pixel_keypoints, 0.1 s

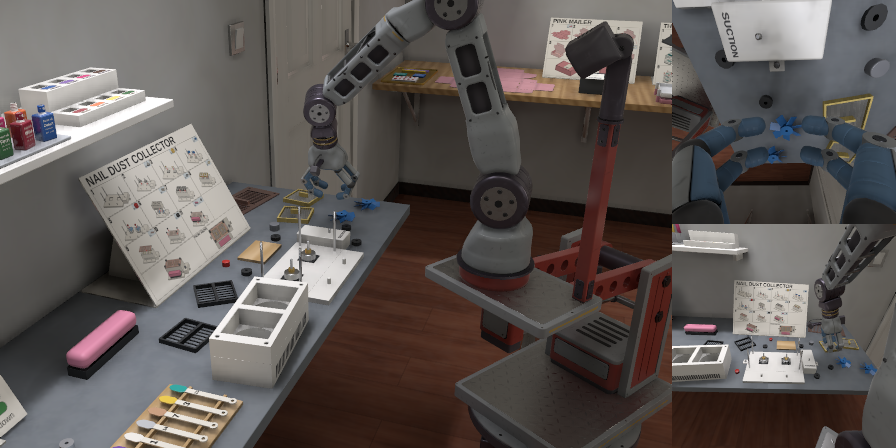R -9 -76 1785, 11 78 62, -94 -12 31, 35, tips 18 -25 131, 18 26 131, -18 25 131, -18 -25 131. Base. Camera 1530, 0 -92 -40

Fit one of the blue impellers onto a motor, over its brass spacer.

R498401537511460536494457534t500500500i500499500m500500500r500500500
